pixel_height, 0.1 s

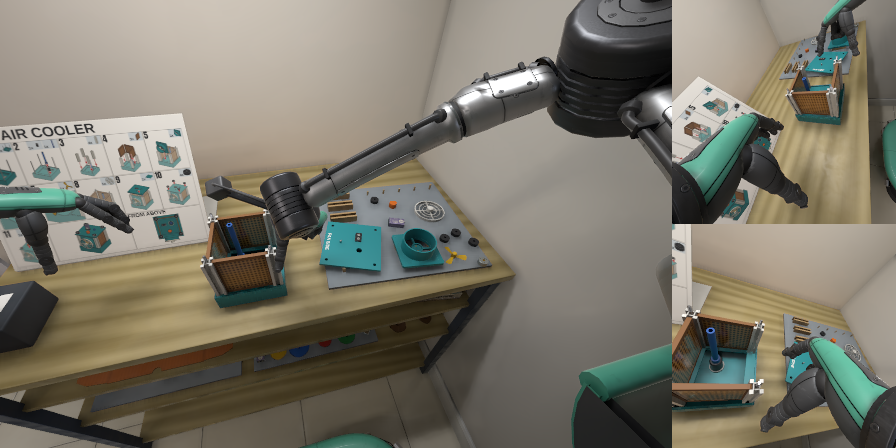R -86 396 347, -21 98 2, 21 3 98, 96, tips 15 -12 123, 24 101 126, 6 105 125, -10 41 66, -21 39 60. L -424 358 302, 14 98 -10, -59 0 -80, 96, tips 15 12 123, 21 -106 124, 4 -106 125, -13 -107 122, -28 -104 102. Base. Head -14 41. Camera 550, 1 70 71, 100 -1 0

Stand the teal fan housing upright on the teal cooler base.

R311239147497520496500t500501501i501505499m500500500r500500499l500500500 L089245192 B500500500 E500500
